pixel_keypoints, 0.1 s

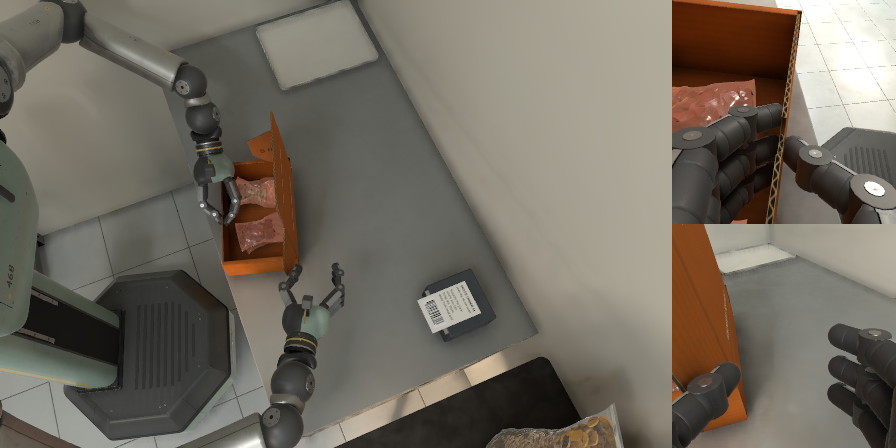R -40 102 1053, 15 -76 63, 99 12 -9, 59, tips 0 -39 145, 23 38 147, 0 38 146, -23 38 147. L -263 -15 1207, 16 97 18, -98 17 -5, 0, tips 0 6 143, 23 -8 146, 0 -8 147, -23 -9 146. Base. Camera 1929, 0 -37 -93

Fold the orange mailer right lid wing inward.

R454648501446567501488573498t500500500i500499500m500500500r500501500 L379414507383491504391489504t500473481i500519491m500519491r500519491 B500500500
